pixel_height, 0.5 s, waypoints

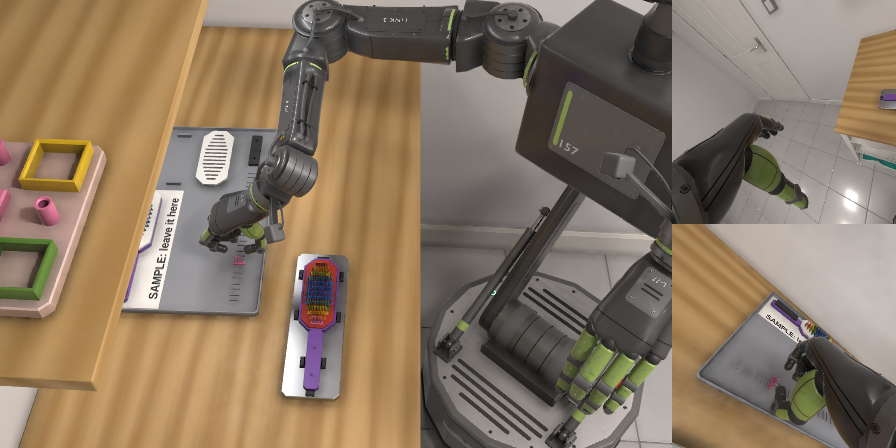R -183 1051 759, -1 100 0, -100 -1 5, 15, tips 18 26 107, 18 68 108, 6 43 74, -10 41 66, -22 39 59. L 278 736 393, 0 100 0, 70 0 71, 96, tips 15 12 123, 21 -106 124, 4 -106 125, -13 -107 122, -28 -104 102. Base. Camera 1087, -1 79 61, 100 1 0

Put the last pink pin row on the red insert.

R238258013500500500497t500502499i500498499m500500499r500500499l501500500 L598351351500500500500 B500500500
